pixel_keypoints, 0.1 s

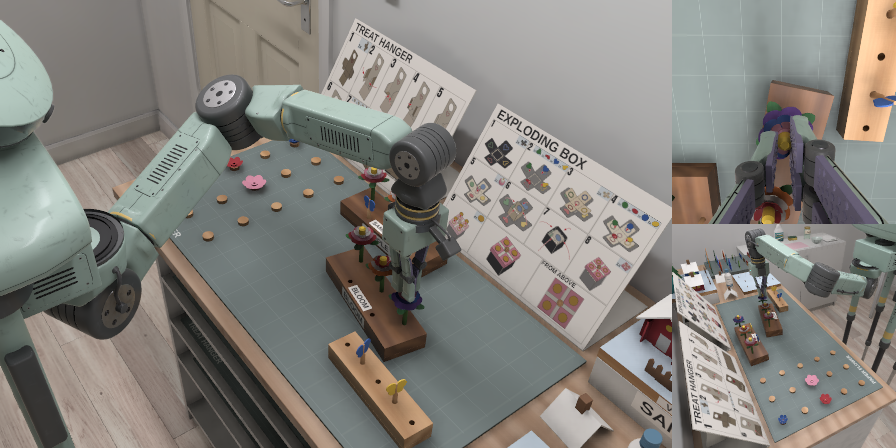R 115 93 1159, -1 76 65, -81 37 -45, 9. Base. Camera 955, 1 -76 -65

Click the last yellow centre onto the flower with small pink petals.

R577508508575589505566597509 B500500500
